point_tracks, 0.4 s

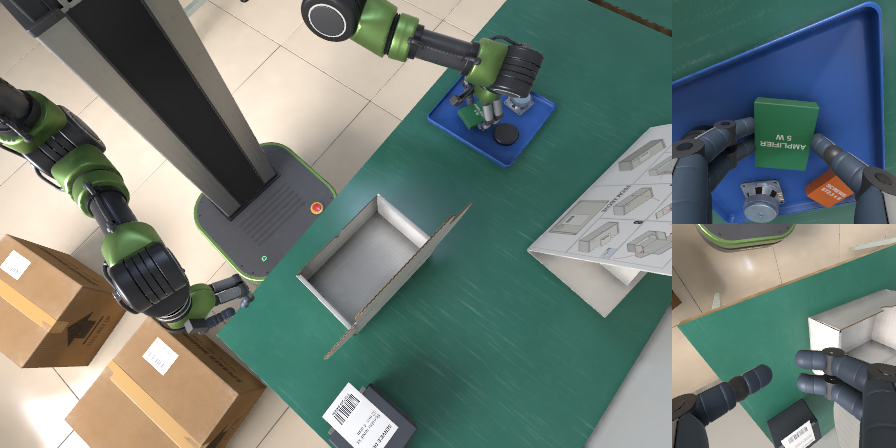R -182 154 732, 52 15 84, 65 -71 -27, 20, tips 0 -19 129, 12 18 131, -12 18 130. L 341 -272 930, 22 27 94, -42 -84 34, 50, tips 0 33 145, 12 -34 146, -12 -34 146. Base. Camera 846, -11 -32 -94
0: (185.1, 306.5, 0.631)
1: (232.7, 311.2, 0.738)
2: (244.8, 297.6, 0.727)
3: (0.000, -0.019, 0.129)
4: (0.012, 0.018, 0.131)
5: (-0.012, 0.018, 0.130)
10: (484.4, 79.0, 0.817)
11: (469.3, 99.2, 0.942)
12: (485.2, 121.0, 0.918)
13: (0.000, 0.033, 0.145)
14: (0.012, -0.034, 0.146)
15: (-0.012, -0.034, 0.146)
base: (0.000, 0.000, 0.000)

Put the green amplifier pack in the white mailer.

0: (185.0, 306.4, 0.631)
1: (232.6, 311.2, 0.738)
2: (244.9, 297.4, 0.727)
10: (488.6, 69.2, 0.789)
11: (474.1, 93.4, 0.911)
12: (487.0, 110.9, 0.892)
13: (0.000, 0.025, 0.144)
14: (0.012, -0.026, 0.145)
15: (-0.012, -0.026, 0.145)
